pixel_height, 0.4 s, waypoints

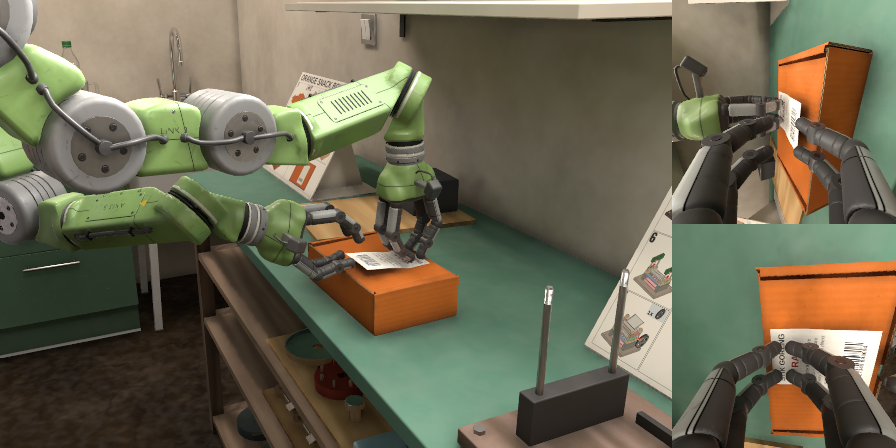R 113 387 1001, 6 100 3, -90 7 -43, 3, tips 18 -10 147, 18 9 146, -18 9 146, -18 -10 146. L 10 363 951, 84 37 40, -33 93 -16, 24, tips 19 20 146, 18 -20 147, -18 -20 146, -18 20 147. Base. Camera 470, 0 32 95, 100 1 0

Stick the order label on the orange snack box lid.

R408251077499500501507t500500499i500507504m500507504r500500500 L340234122498499505519t500512500i500488500m500488500r500512500 B500500500
